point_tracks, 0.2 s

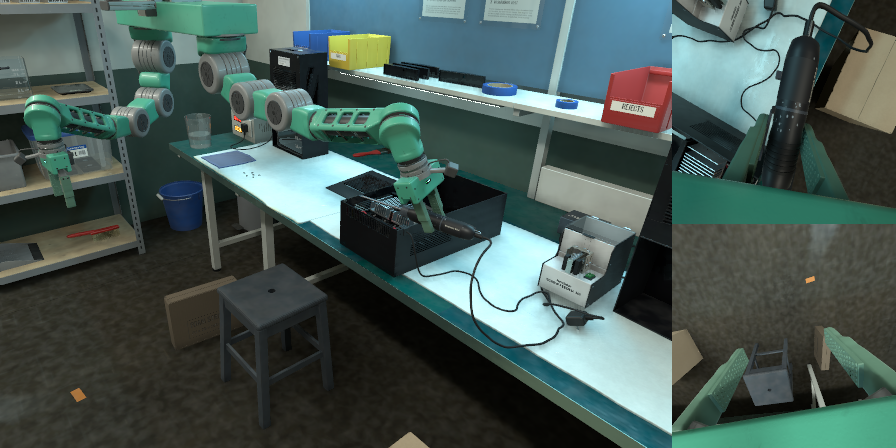R -788 -78 1407, -1 90 44, -69 -32 65, 104. L 225 4 1096, 38 85 36, -65 53 -55, 39. Base. Camera 1454, 1 -90 -44
0: (53.1, 156.3, 1.355)
1: (70.4, 202.4, 1.367)
2: (56.4, 190.0, 1.448)
10: (417.3, 177.8, 1.052)
11: (427.4, 231.8, 1.079)
12: (441.4, 217.9, 1.112)
base: (0.000, 0.000, 0.000)

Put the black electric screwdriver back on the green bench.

0: (53.1, 156.3, 1.354)
1: (70.4, 202.4, 1.367)
2: (56.4, 190.0, 1.447)
10: (418.0, 177.2, 1.050)
11: (429.4, 230.2, 1.080)
12: (441.2, 218.4, 1.107)
